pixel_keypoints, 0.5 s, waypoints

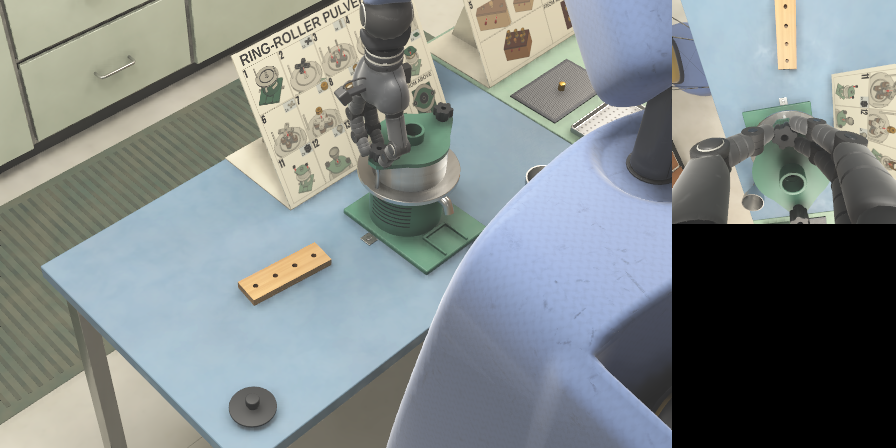R 69 -124 1736, -2 70 71, -51 -62 60, 21, tips 0 -24 176, 15 16 178, -15 24 178. Base. Camera 1360, 1 -70 -71

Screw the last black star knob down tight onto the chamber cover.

R545300499560395501524376498t500488500i500520500m500508500 B500500500
